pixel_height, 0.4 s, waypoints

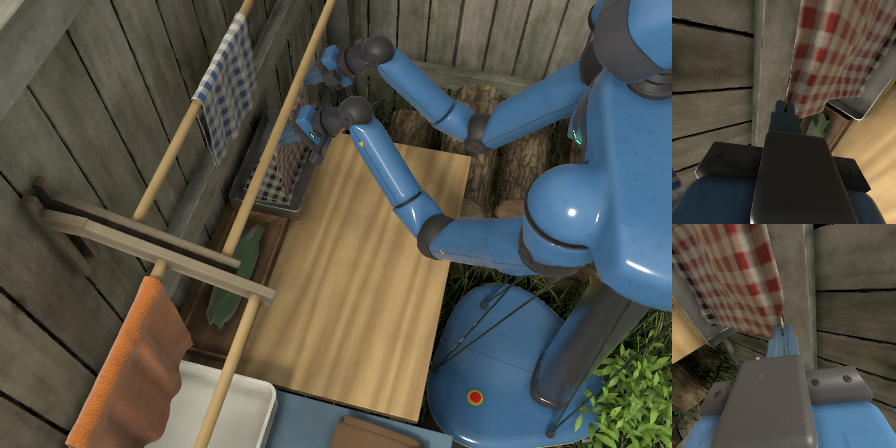R -129 1149 1151, -79 57 23, -55 -82 16, 2. L -183 1148 964, -79 58 22, 55 82 -16, 2. Base. Camera 1423, -4 85 53, 100 5 0

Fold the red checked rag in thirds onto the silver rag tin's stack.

R301080266500500500499 L276138267500501501498 B500500500
